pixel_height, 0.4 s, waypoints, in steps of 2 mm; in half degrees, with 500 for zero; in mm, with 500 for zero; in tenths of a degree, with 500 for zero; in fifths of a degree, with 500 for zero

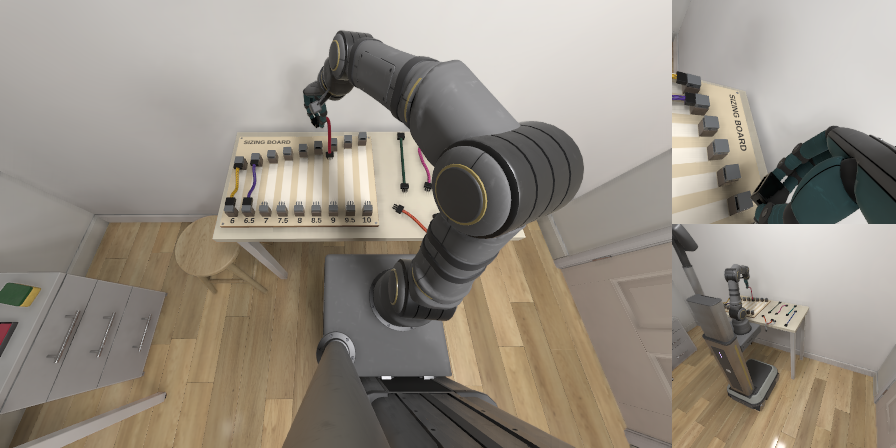R -48 413 479, 0 100 0, -61 0 79, 21, tips 13 21 105, 18 54 106, 3 54 104. Base. Head 0 66. Camera 1415, 0 91 41, 100 0 0

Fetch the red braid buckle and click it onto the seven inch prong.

R300136487500477501485t501520494i500489497m500492496 B500500500
